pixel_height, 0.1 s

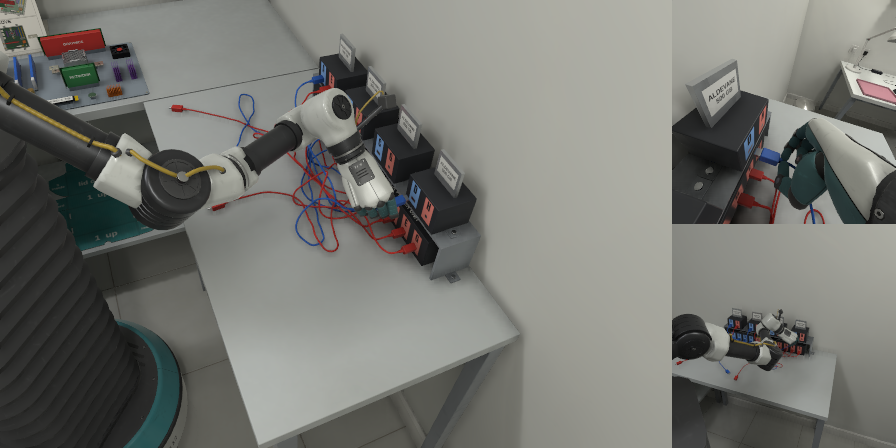R 141 710 673, 38 91 16, 35 2 -94, 0, tips 17 37 106, 19 52 108, 7 45 63, -10 43 56, -22 41 51. Base. Camera 825, 4 75 66, 100 -6 0

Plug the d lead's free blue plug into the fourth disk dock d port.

R388209115496501500500t501506497i501494497m500500501r500500500l501499501 B500500500
